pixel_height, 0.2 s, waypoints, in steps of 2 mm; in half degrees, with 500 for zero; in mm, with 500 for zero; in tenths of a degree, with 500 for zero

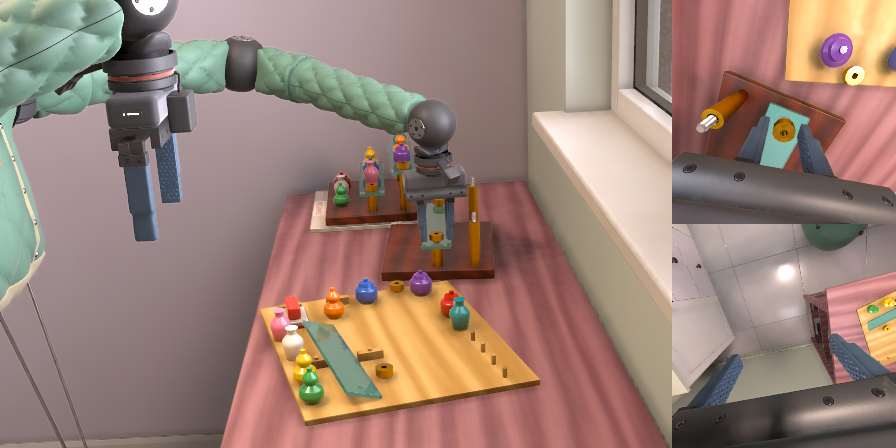R -194 283 944, 0 100 0, 4 0 100, 110. L 143 616 1773, 0 100 0, -100 0 -5, 37. Base. Camera 1463, -2 31 95, 100 7 0

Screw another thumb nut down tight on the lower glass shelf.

R159208590500500500500 L436232423499454500499 B500500500
